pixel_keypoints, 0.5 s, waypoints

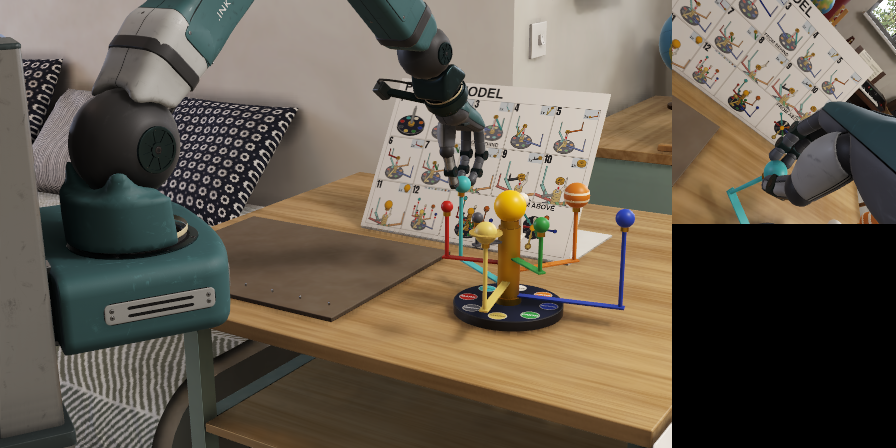R 194 -73 1560, 3 96 28, 67 -23 71, 17, tips 15 30 124, 24 60 125, 6 64 125. Base. Camera 1372, -3 -96 -29

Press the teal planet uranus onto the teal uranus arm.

R624328503619444507626440499t501531487i498487496m499483492 B500500500
